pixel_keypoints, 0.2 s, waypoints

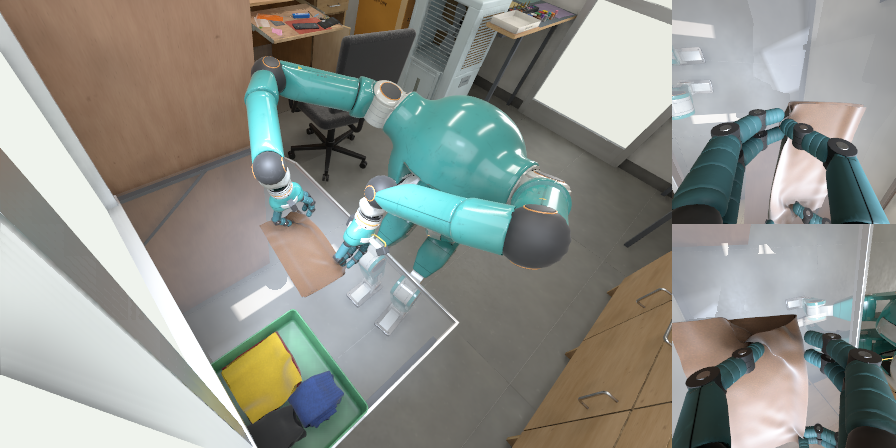R -109 -22 904, 15 42 90, 81 -57 13, 44, tips 0 -31 145, 12 30 147, -12 30 147. L 22 98 834, -32 71 63, -70 26 -66, 0, tips 0 5 142, 12 -8 145, -12 -7 145. Base. Camera 1574, 12 -61 -78

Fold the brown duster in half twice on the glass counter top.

R446452505448495504469474505t500500500i500500500m500501500 L525507500t500486493i500515493m500513494 B500500500
